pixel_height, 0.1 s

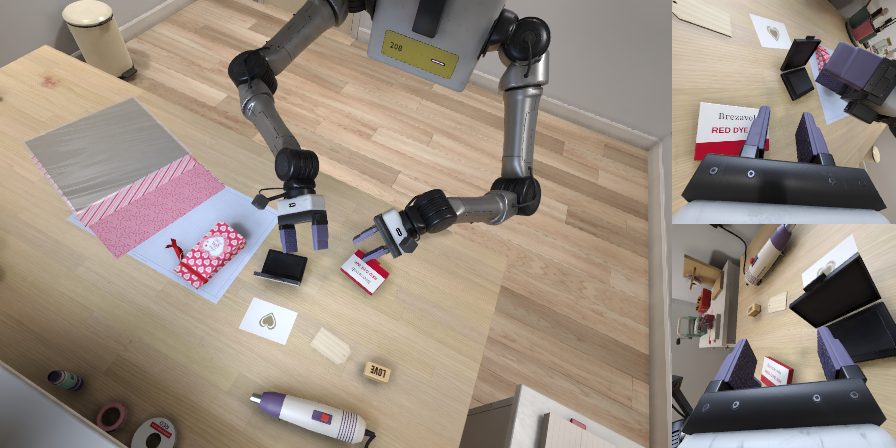R 3 672 384, 15 49 -86, -74 63 22, 75. L 132 690 396, -82 49 -29, -53 -49 69, 34. Base. Camera 778, 9 83 55, 99 -10 0

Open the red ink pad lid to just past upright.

R317242103494467525508 L371246081525468510494 B500500500
